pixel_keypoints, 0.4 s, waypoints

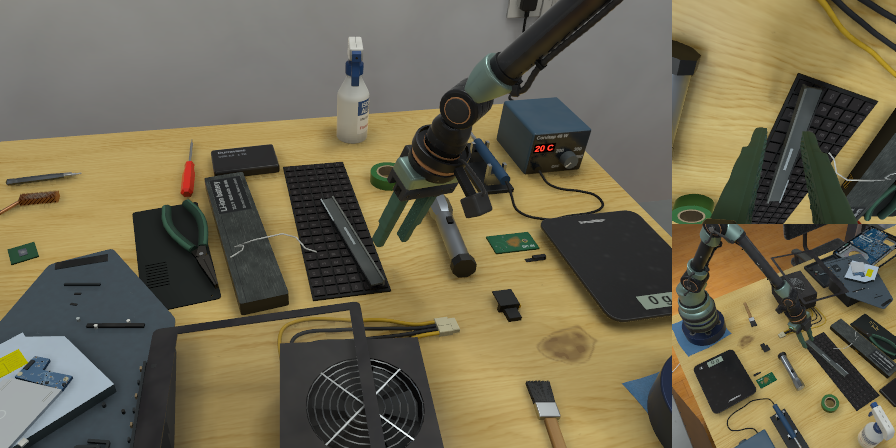R 78 15 822, -28 63 72, -87 16 -47, 30. Camera 582, 2 -79 -61

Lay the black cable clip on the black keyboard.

R641398526621481526605509517
